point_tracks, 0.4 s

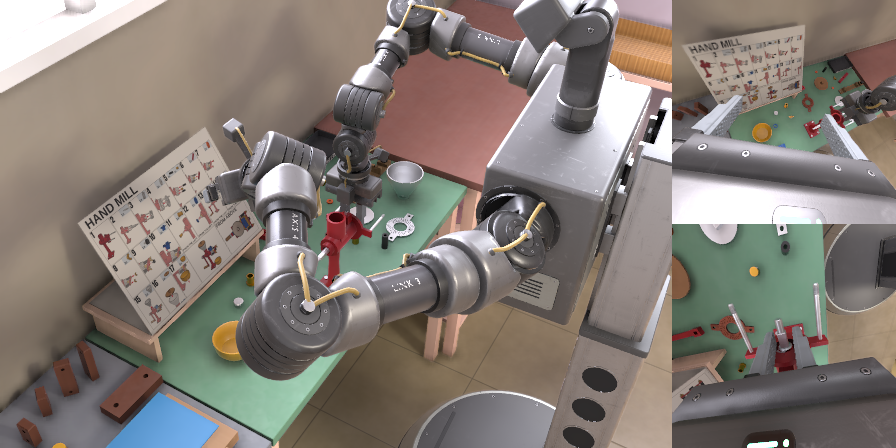R 36 -8 1653, -1 76 65, 86 34 -39, 24. L -156 -61 1282, -32 5 95, 91 -27 32, 110. Base. Camera 1908, 0 -76 -65
0: (353.0, 174.9, 1.575)
1: (343.0, 216.0, 1.662)
2: (360.7, 222.8, 1.645)
10: (257.6, 178.8, 1.168)
11: (278.0, 176.7, 1.303)
12: (204.5, 196.3, 1.261)
base: (0.000, 0.000, 0.000)

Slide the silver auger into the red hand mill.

0: (352.5, 168.6, 1.564)
1: (334.6, 207.3, 1.658)
2: (368.5, 220.3, 1.625)
10: (257.2, 179.2, 1.168)
11: (277.6, 177.0, 1.303)
12: (204.1, 196.6, 1.261)
